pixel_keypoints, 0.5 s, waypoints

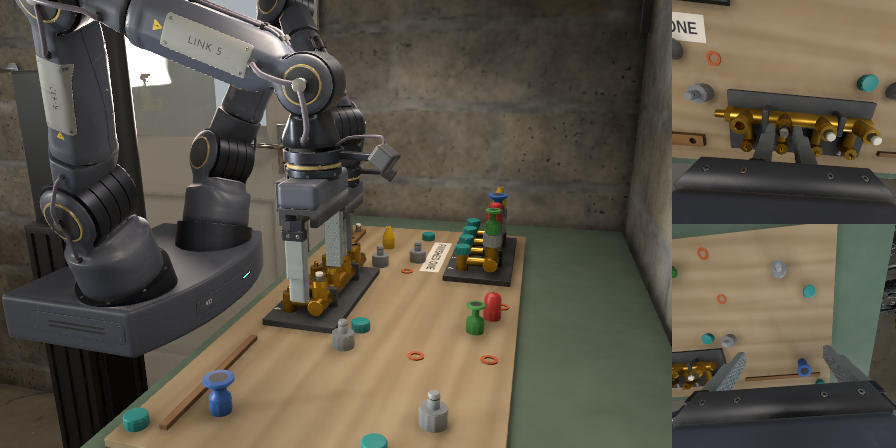R -21 59 712, 3 96 28, -32 27 -91, 110. L 15 43 1106, 3 96 27, -32 27 -91, 24. Base. Camera 447, -3 -96 -27

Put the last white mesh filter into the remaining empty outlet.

R478426500 L508408545505504541513493547 B500500500
